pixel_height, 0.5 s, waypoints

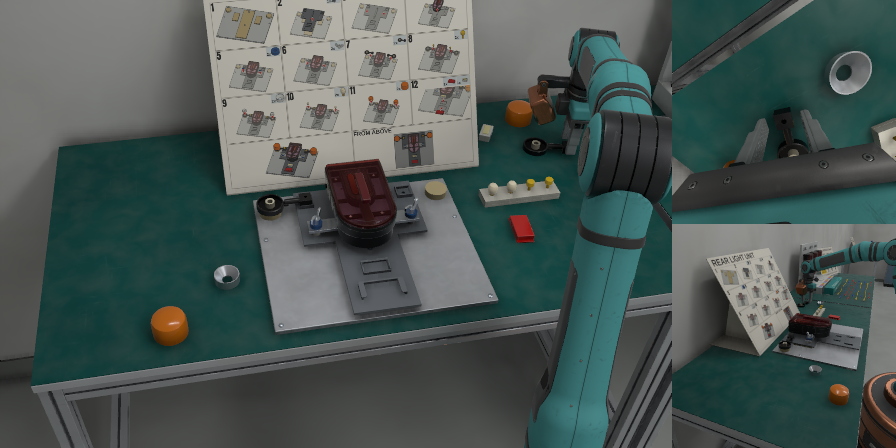R 520 1009 1351, 0 100 0, -8 0 -100, 46. Base. Camera 1035, 1 68 73, 100 -1 0

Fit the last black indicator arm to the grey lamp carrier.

R568142021500500500460 B500500500
